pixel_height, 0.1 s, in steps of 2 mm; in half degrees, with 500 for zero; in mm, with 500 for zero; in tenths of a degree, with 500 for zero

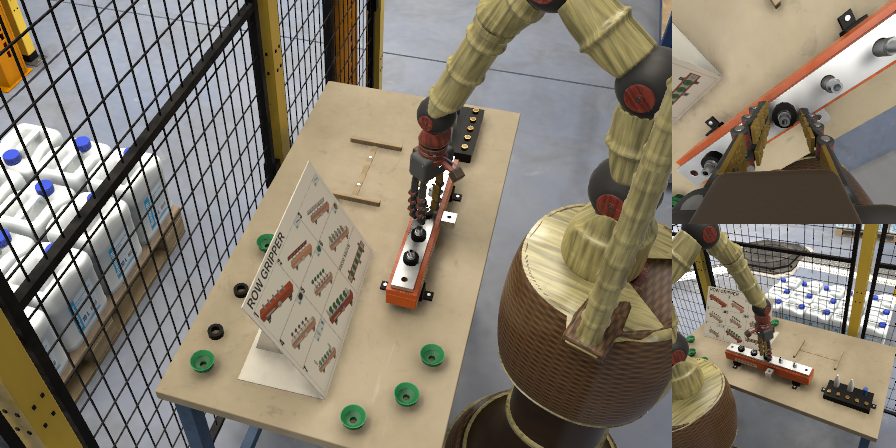R 187 1204 1202, -1 100 0, 78 0 63, 44. Base. Camera 2136, -2 72 69, 100 2 0

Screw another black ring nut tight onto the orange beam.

R426207467501444500500
